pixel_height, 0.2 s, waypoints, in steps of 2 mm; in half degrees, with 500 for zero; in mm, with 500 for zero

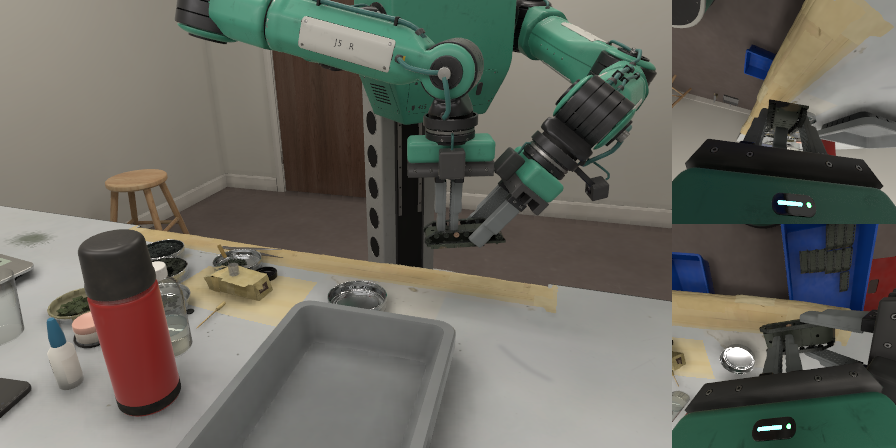R 143 277 651, 0 100 0, 99 0 -12, 6. L 185 289 647, -64 76 7, -12 0 -99, 45. Camera 1122, -2 38 92, 100 6 0

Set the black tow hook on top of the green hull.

R446221422500500500509 L476228417500500500494
